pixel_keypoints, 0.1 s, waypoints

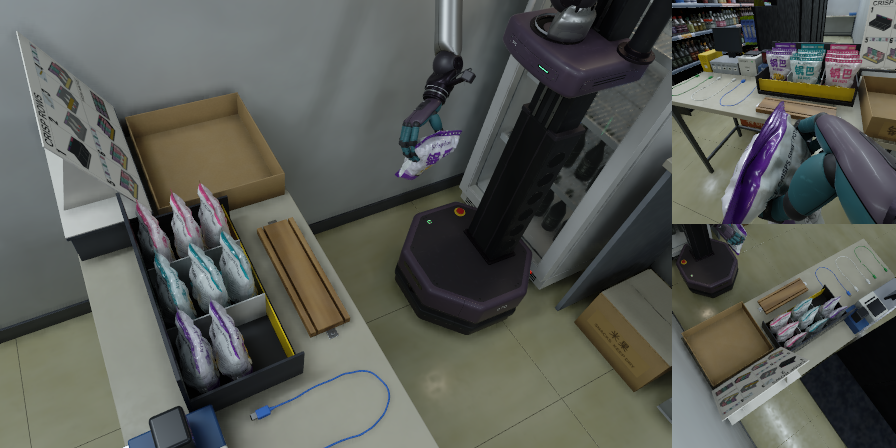R 230 -177 1299, 17 96 22, -86 25 -43, 68, tips 15 -1 124, 20 83 126, 4 81 125, -13 79 122, -27 78 109. Base. Camera 1896, 8 -63 -77

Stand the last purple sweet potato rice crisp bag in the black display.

R598334504625398471599407483t500505501i500498500m500498500r501498499l500500500 B501500500
